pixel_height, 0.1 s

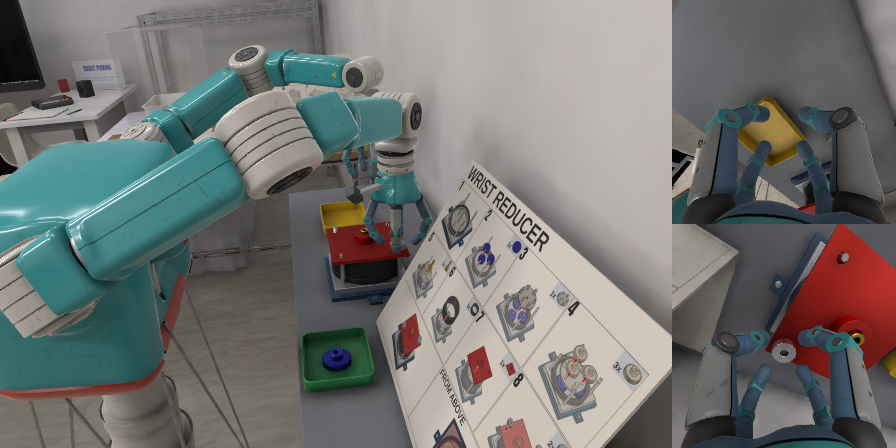R 75 409 782, 0 100 1, 17 -1 99, 44, tips 0 -29 123, 28 0 123, 0 28 123, -28 0 123. L 42 399 1105, 0 100 0, 97 0 26, 44, tips 0 29 123, 28 0 123, 0 -29 124, -29 0 123. Base. Camera 510, -3 43 90, 100 8 0

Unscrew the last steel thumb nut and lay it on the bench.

R397241092500500500501t500500499i500500500m500500500r500500500 L367169111500500500499t500500500i501500500m500500500r500500500 B500500500
